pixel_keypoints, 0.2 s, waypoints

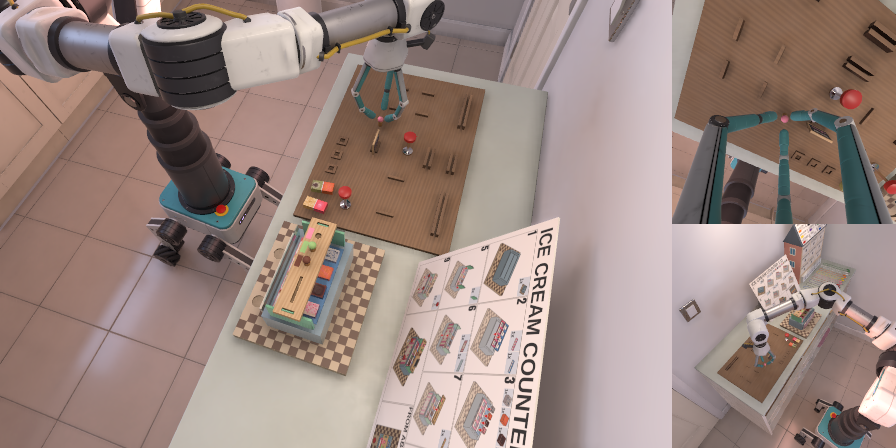R 101 -248 935, 4 48 88, -33 84 -44, 25, tips 0 -19 199, 16 9 199, -17 10 199. Base. Camera 1615, -4 -48 -88

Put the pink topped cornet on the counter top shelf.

R547275512t500500500i500501500m500500500 B500500500
